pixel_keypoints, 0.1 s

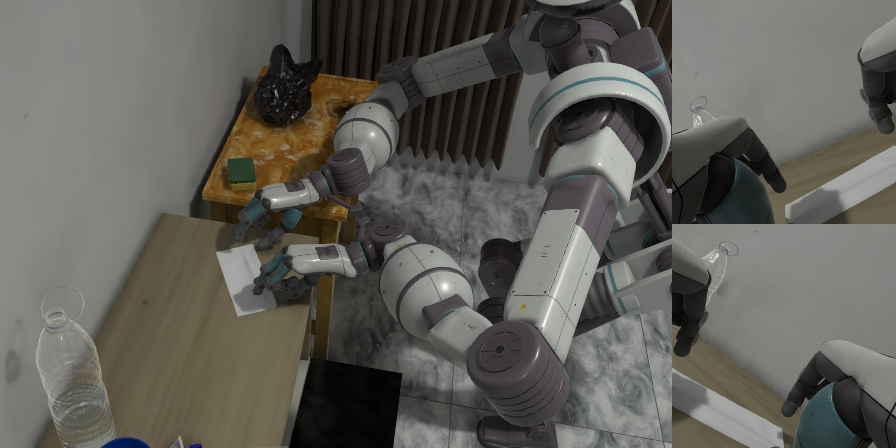R -176 32 1590, -59 76 29, -71 -31 -63, 21, tips 23 30 152, 22 90 155, 9 54 92. L -123 134 1479, -65 64 42, 71 31 63, 22, tips 22 -30 152, 22 -91 155, 9 -55 92. Camera 1804, 6 -75 -66

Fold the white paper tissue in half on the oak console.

R453453500434524505413514499t498484501i500501500m500500501 L480538500455601504434592500t499512501i500500499m500500500
